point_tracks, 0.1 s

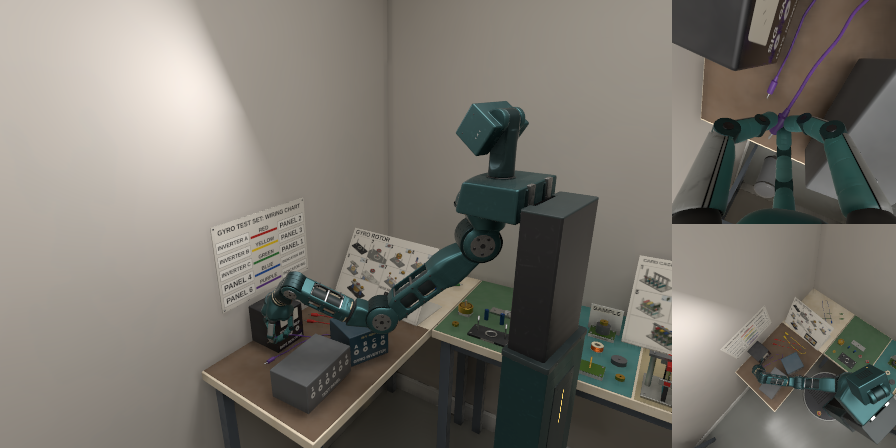R -190 364 1329, -10 92 39, 69 34 -64, 7, tips 0 -17 152, 8 4 149, -8 5 149. Base. Camera 867, -4 -95 -31
0: (276.8, 305.5, 1.283)
1: (272.7, 335.0, 1.338)
2: (277.8, 339.4, 1.321)
3: (0.000, -0.017, 0.152)
4: (0.008, 0.004, 0.149)
5: (-0.008, 0.005, 0.149)
base: (0.000, 0.000, 0.000)

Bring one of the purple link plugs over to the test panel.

0: (277.1, 291.8, 1.265)
1: (271.3, 321.4, 1.322)
2: (274.8, 325.0, 1.309)
3: (0.000, -0.001, 0.144)
4: (-0.004, -0.003, 0.141)
5: (0.004, -0.002, 0.141)
